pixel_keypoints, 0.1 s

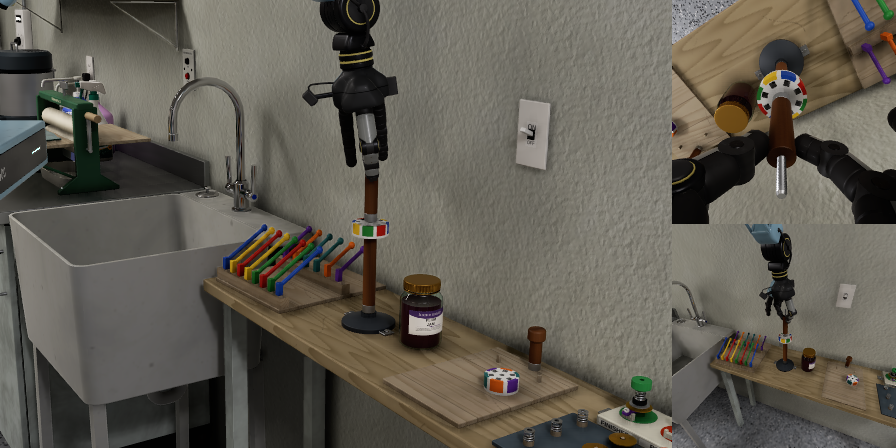R 62 -106 1625, 14 95 27, -4 -27 96, 18, tips 0 -24 176, 30 94 176, 0 18 177, -30 102 174. Camera 612, 1 -97 -25

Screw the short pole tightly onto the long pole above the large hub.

R529312505532412507536409497t500513496i500500500m500482493r500506496
